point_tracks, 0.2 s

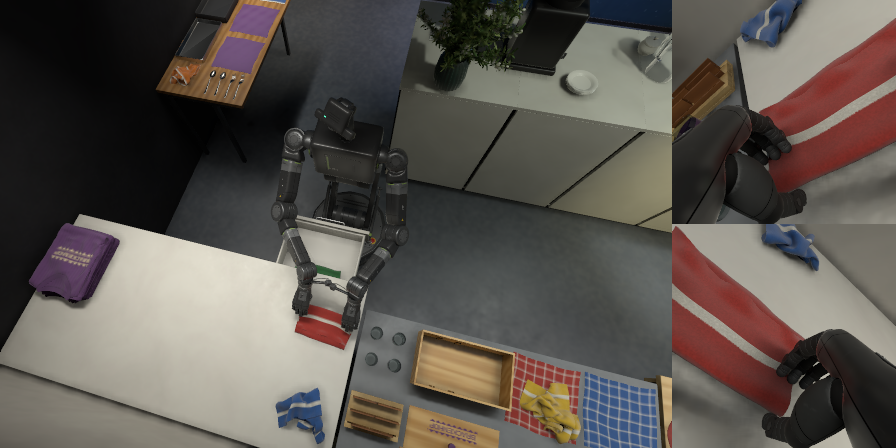R -134 381 1598, 2 43 90, -26 87 -41, 41, tips 15 19 124, 21 75 125, 4 75 125, -12 76 122, -27 77 109. L 51 435 1570, 2 43 90, 26 -87 41, 41, tips 15 -18 125, 21 -75 125, 4 -75 125, -13 -76 122, -27 -77 109. Base. Camera 2453, -4 -37 -93
0: (303.6, 298.8, 1.490)
1: (308.1, 298.5, 1.610)
2: (304.2, 311.3, 1.585)
3: (0.015, 0.019, 0.124)
4: (0.021, 0.075, 0.125)
5: (0.004, 0.075, 0.125)
6: (-0.012, 0.076, 0.122)
7: (-0.027, 0.077, 0.109)
10: (346.4, 313.0, 1.461)
11: (347.9, 311.5, 1.582)
12: (344.6, 324.8, 1.557)
13: (0.015, -0.018, 0.125)
14: (0.021, -0.075, 0.125)
15: (0.004, -0.075, 0.125)
16: (-0.013, -0.076, 0.122)
17: (-0.027, -0.077, 0.109)
base: (0.000, 0.000, 0.000)

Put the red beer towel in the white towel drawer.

0: (303.7, 298.9, 1.494)
1: (308.1, 298.6, 1.614)
2: (304.3, 311.4, 1.589)
3: (0.015, 0.018, 0.124)
4: (0.021, 0.074, 0.125)
5: (0.004, 0.074, 0.125)
6: (-0.012, 0.075, 0.121)
10: (346.4, 313.1, 1.466)
11: (347.9, 311.7, 1.587)
12: (344.6, 324.9, 1.562)
14: (0.021, -0.074, 0.125)
